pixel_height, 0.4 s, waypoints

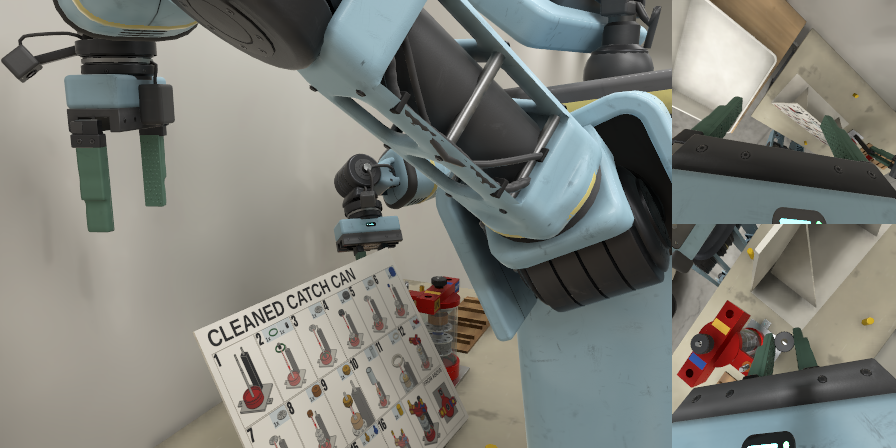R 68 333 1004, 15 85 -51, -96 -1 -30, 26. L -199 104 569, 0 100 0, 10 0 99, 110. Base. Camera 515, 0 21 98, 100 2 0

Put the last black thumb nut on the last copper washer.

R404267201499486499494 B500500500
